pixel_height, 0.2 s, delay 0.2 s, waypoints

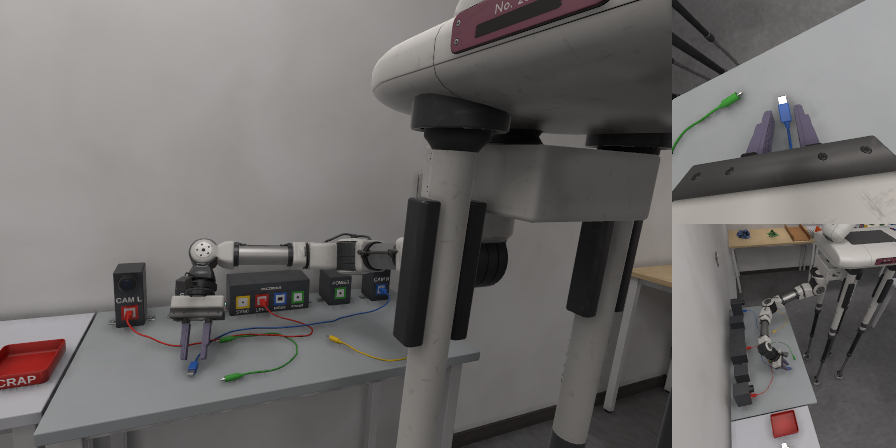R -279 435 724, 9 82 -57, -99 1 -15, 29. Base. Camera 468, 1 18 98, 100 -6 0

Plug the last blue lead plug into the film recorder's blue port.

R192361017501500501500 B500500500
